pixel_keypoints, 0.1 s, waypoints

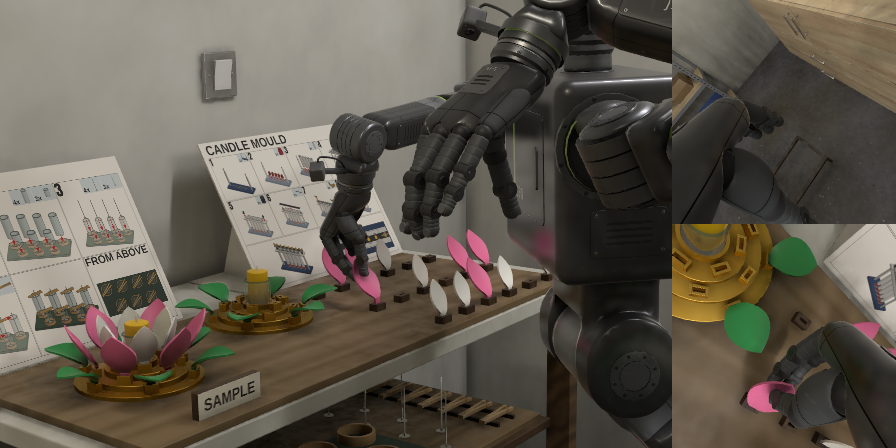R 38 77 1851, 42 91 -3, -66 33 68, 0, tips 15 39 124, 24 53 125, 6 53 125, -10 40 60, -21 40 54. L 116 -9 1017, 2 98 19, 82 -13 55, 96, tips 15 12 123, 21 -106 124, 4 -106 125, -13 -107 122, -28 -104 102. Base. Camera 504, -3 -98 -19

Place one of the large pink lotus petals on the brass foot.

R492450498526545497518551498t501511496i498496499m499494498r500501497l500501498 L625285500672472500576495500 B500500500
